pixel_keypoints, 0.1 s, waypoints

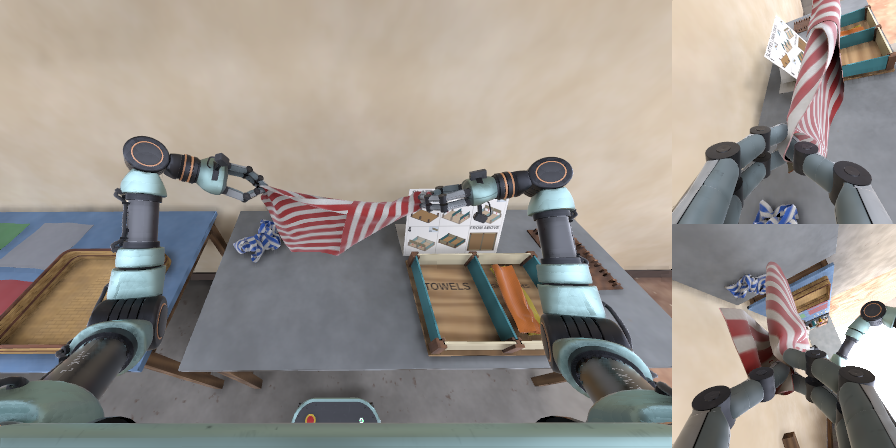R 222 -61 561, -91 15 39, -28 48 -83, 0, tips 0 -4 142, 12 7 144, -12 7 145. L -204 -97 600, 74 15 66, 8 95 -30, 0, tips 0 6 145, 12 -2 147, -12 -1 147. Base. Head 0 48. Camera 852, 0 -67 -74

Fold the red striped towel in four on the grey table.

R634471584584479581583484582t500519487i500482491m500482491 L382373423432408447432393448t500471480i500524486m500524485 B500500500 E500498
